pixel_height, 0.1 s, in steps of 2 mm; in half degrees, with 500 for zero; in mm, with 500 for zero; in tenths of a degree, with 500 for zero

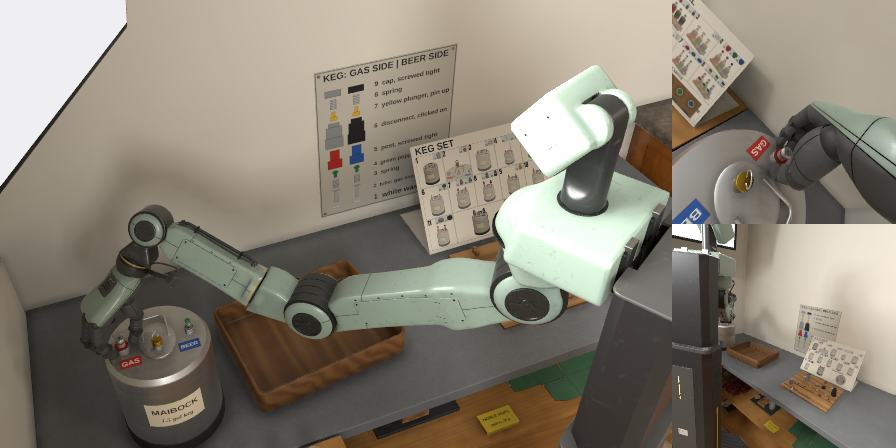R -458 1092 958, 0 100 1, -82 1 -58, 30, tips 20 32 148, 31 80 150, 9 81 150, -13 48 80. Base. Camera 2115, -2 64 77, 100 3 0

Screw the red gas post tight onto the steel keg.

R120342511499481500501t500500500i500500500m500500500r500500500 B500500500
